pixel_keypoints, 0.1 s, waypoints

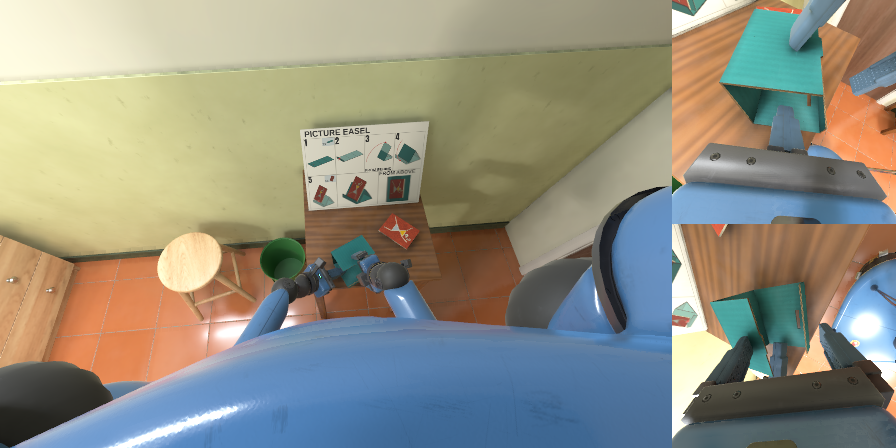R 86 145 896, -22 8 97, 46 88 4, 94. L 16 160 950, 72 -13 69, 51 77 -38, 0. Base. Camera 1701, 0 -45 -89

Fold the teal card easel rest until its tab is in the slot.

R544591531522560528538607527 L476585507505576508502569508 B500500500
